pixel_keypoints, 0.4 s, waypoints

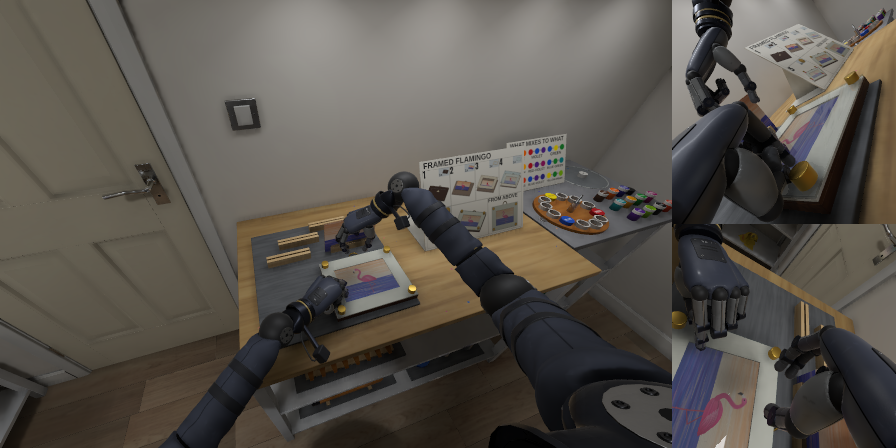R 57 68 718, 0 75 66, -100 1 -1, 36, tips 15 21 124, 23 73 125, 6 72 125, -10 40 66, -21 39 59. L 22 199 693, 41 29 86, -53 85 -4, 0, tips 21 -44 80, 17 -50 125, 6 -43 75, -10 -40 66, -22 -39 60. Base. Camera 646, 0 -75 -66

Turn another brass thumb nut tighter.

R491498545499539551484547528t500500500i500500500m500500500r500500500l499500500 L489607518505616515509606516i501509497m500500500r500500500l500500501 B500500500
